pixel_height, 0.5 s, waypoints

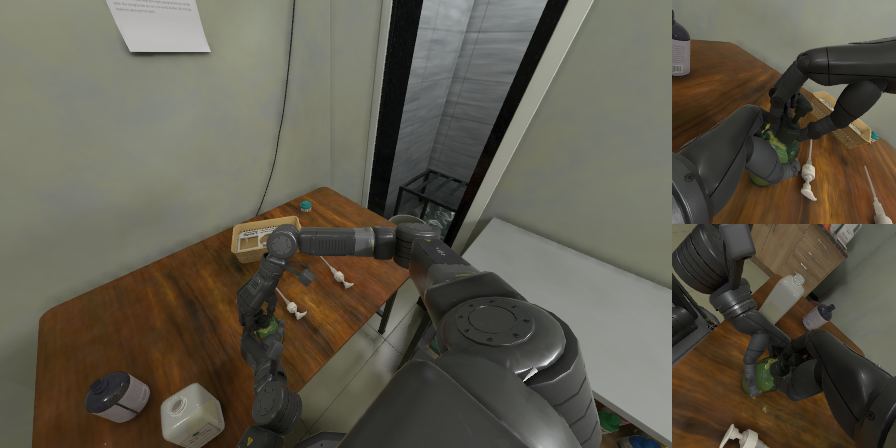R -177 552 292, 0 100 0, -71 0 -71, 18, tips 14 32 124, 20 67 126, 4 61 125, -13 58 122, -28 60 109. L -173 598 307, 15 42 89, 99 1 -17, 40, tips 17 -16 124, 21 -69 126, 4 -73 125, -13 -77 121, -27 -88 110. Base. Head -42 38. Camera 674, 1 63 78, 100 -1 0

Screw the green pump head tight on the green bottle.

R263318122500500500485t504517494i501482494m500496499r500500500l500500500 L269321075500500499485t502472494i499514497m500509498r500505500l500499500 B500500500
